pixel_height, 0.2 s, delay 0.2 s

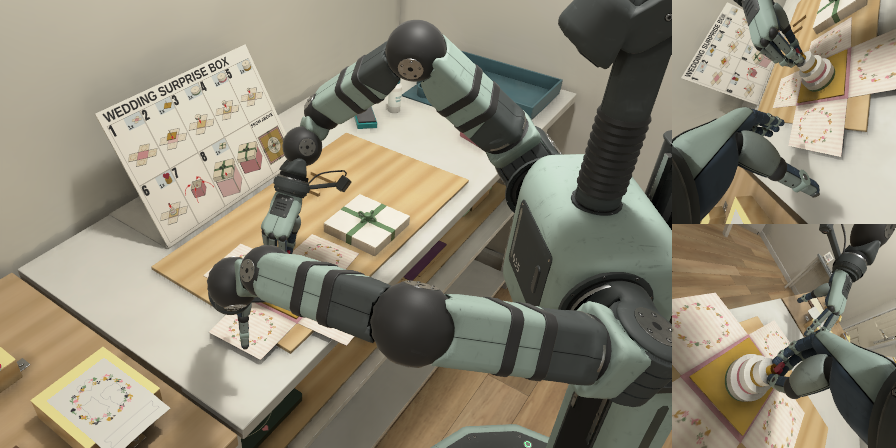R -83 784 899, -1 100 1, -42 0 -91, 8, tips 13 28 104, 20 52 105, 5 46 105, -8 35 51. L -150 787 739, 0 100 0, 30 0 -95, 81, tips 13 10 103, 18 -89 104, 3 -89 105, -11 -90 102. Base. Camera 880, 1 62 78, 100 -1 0

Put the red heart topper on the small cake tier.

R285255095500500500502t500499500i500501500m500501500r500500500 L238320092 B500500500
